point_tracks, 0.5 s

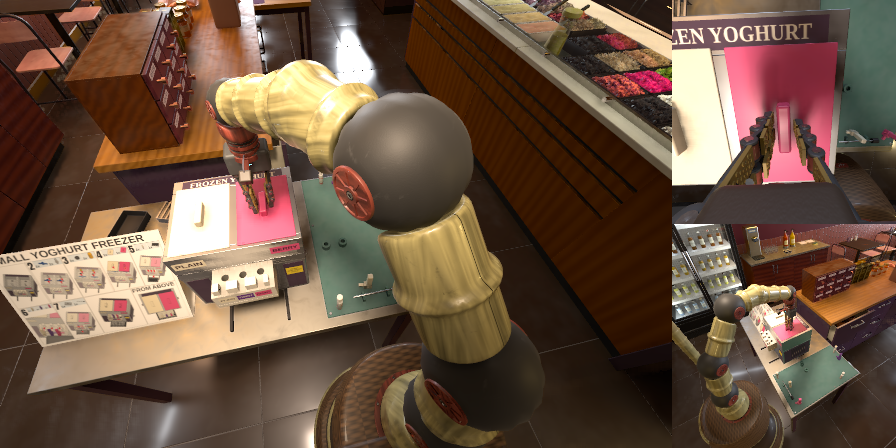R -192 -59 750, 0 59 81, 98 -17 13, 27. Base. Camera 887, 0 -58 -81
0: (250.3, 166.1, 0.653)
1: (251.9, 202.0, 0.747)
2: (270.3, 199.0, 0.753)
base: (0.000, 0.000, 0.000)

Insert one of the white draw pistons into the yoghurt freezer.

0: (269.2, 157.8, 0.605)
1: (267.5, 197.4, 0.699)
2: (289.0, 194.0, 0.706)
